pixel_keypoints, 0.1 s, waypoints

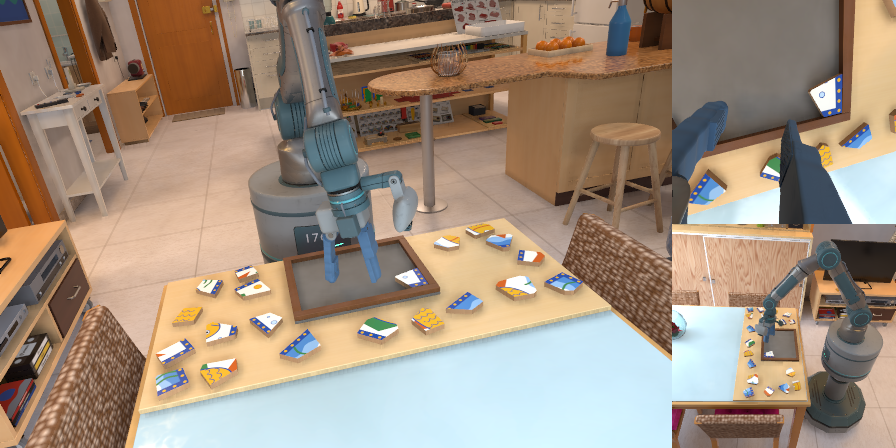R 65 90 901, 29 88 38, 91 -14 -38, 67. Base. Camera 1295, -11 -89 -43

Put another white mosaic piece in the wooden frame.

R460509464462596475494610436 B500500501
